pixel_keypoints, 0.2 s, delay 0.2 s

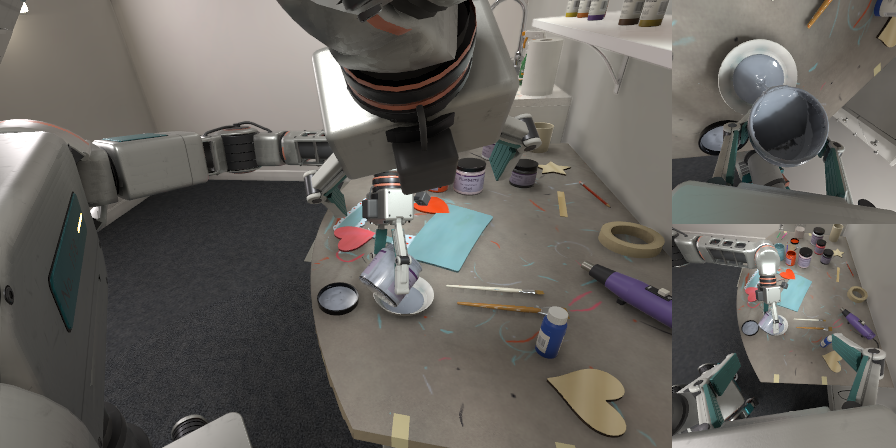R 79 -35 348, 24 26 93, 96 -22 -19, 144. L 106 113 691, 1 100 -1, 27 -2 -96, 88. Camera 546, -9 -85 -52

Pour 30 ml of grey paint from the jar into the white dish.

R572351498498475500666414497 L544492476562592499544574494
